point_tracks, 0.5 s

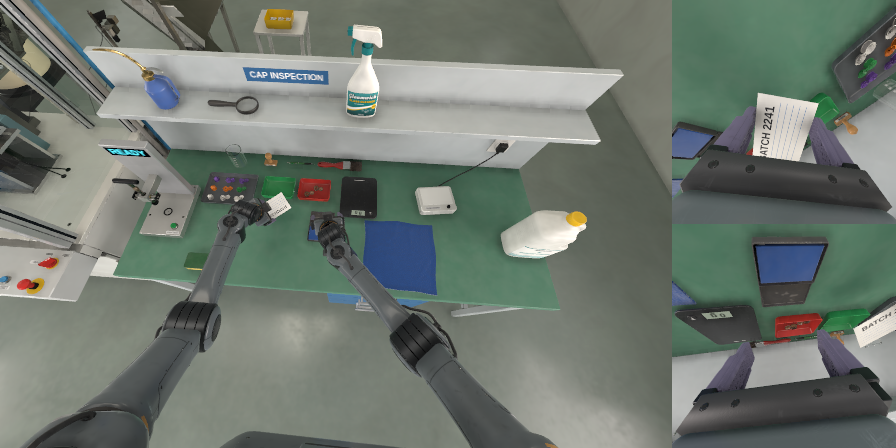R -37 -24 919, -12 -31 94, -99 11 -9, 89. L -284 -49 973, 3 -6 100, -53 -85 -3, 76. Base. Camera 977, 0 -41 -91
0: (328.1, 226.7, 0.806)
1: (339.3, 215.2, 0.924)
2: (311.3, 218.3, 0.915)
10: (254.9, 211.3, 0.853)
11: (259.4, 201.1, 0.971)
12: (271.9, 221.0, 0.974)
base: (0.000, 0.000, 0.000)

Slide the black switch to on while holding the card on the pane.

0: (329.4, 226.4, 0.806)
1: (340.5, 214.9, 0.924)
2: (312.5, 218.0, 0.915)
10: (256.1, 211.1, 0.854)
11: (260.7, 201.2, 0.972)
12: (272.9, 220.5, 0.975)
base: (0.034, -0.101, -0.164)
